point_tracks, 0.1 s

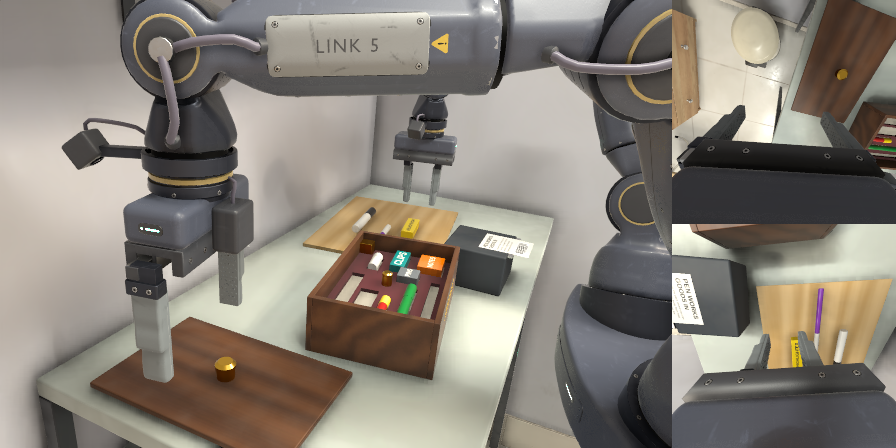R 164 -53 1001, -5 93 35, -95 -15 27, 39. L -117 85 437, -5 93 35, 26 -33 91, 110. Base. Camera 416, 5 -93 -35
0: (425.4, 134.6, 0.958)
1: (433.9, 197.8, 0.993)
2: (403.7, 193.6, 1.009)
10: (191.3, 187.8, 0.395)
11: (231.9, 288.6, 0.496)
12: (153.4, 366.7, 0.378)
base: (0.000, 0.000, 0.000)

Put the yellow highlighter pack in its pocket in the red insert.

0: (421.0, 137.2, 1.009)
1: (429.2, 197.2, 1.044)
2: (400.5, 193.2, 1.060)
10: (191.6, 187.4, 0.395)
11: (232.0, 288.3, 0.497)
12: (153.5, 366.2, 0.379)
